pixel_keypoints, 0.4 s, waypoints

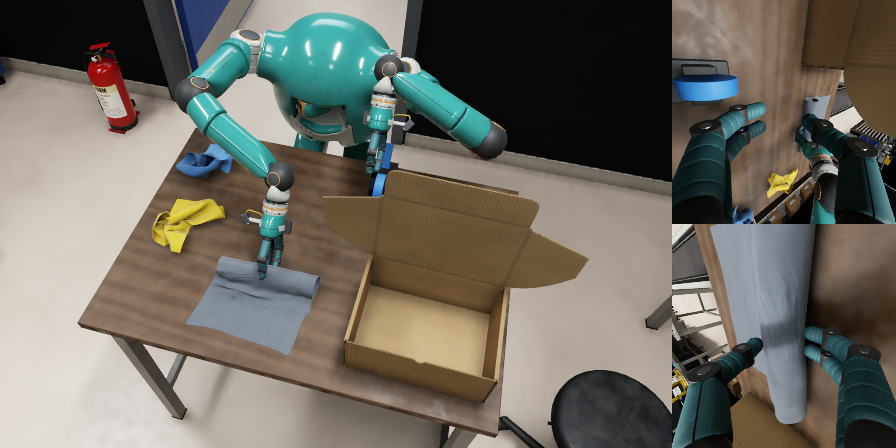R -172 111 1341, -16 95 28, 19 -25 95, 46, tips 0 -32 146, 12 30 147, -12 30 147. L 89 -142 1345, -16 95 26, -20 23 -95, 40, tips 0 29 146, 12 -28 147, -12 -28 147. Base. Camera 1184, 1 -60 -80

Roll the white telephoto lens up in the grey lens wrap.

R437498500427571507433561494t500519495i500487497m500486497 L543342500t500500500i500500500m500500500 B500500500
